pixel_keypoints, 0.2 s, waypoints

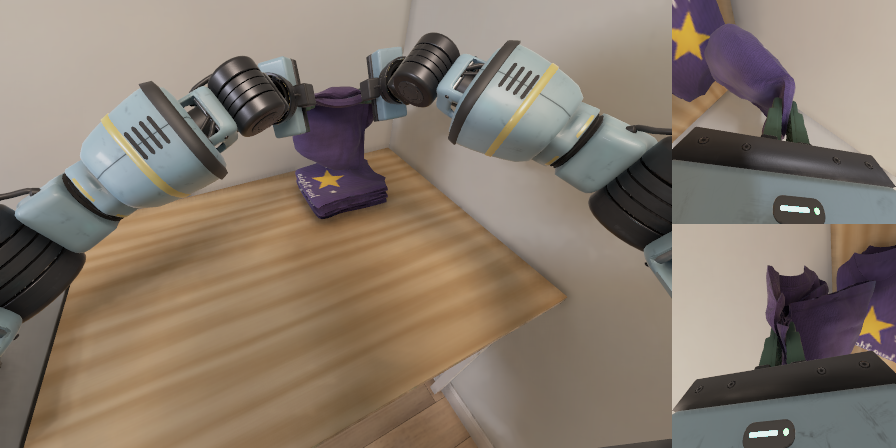R 62 -277 566, -32 -28 90, 18 92 35, 8. L -57 -242 517, 27 -40 88, -18 -91 -36, 8. Base. Head -6 45. Camera 469, 0 -71 -71

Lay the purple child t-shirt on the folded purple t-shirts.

R553296521525303519526319515 L442320523468311520470329516
